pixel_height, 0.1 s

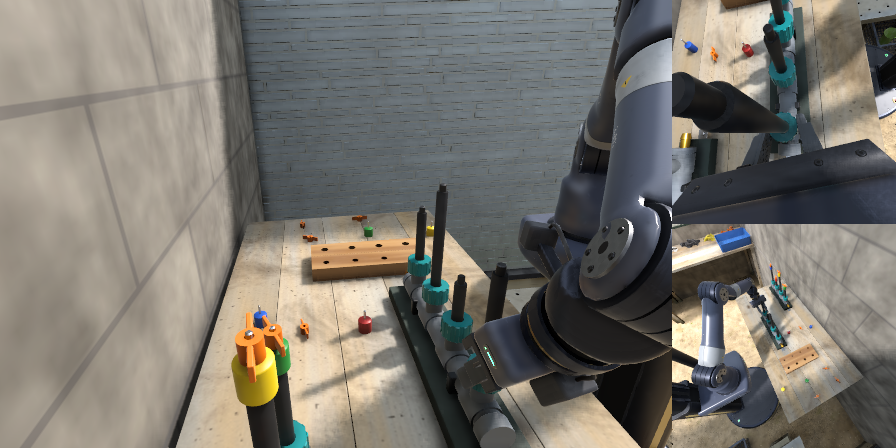R 149 306 306, -17 83 53, 95 0 30, 36. Base. Camera 401, -1 39 92, 100 4 0

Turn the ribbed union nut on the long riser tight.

R484369095500542500492 B500500500
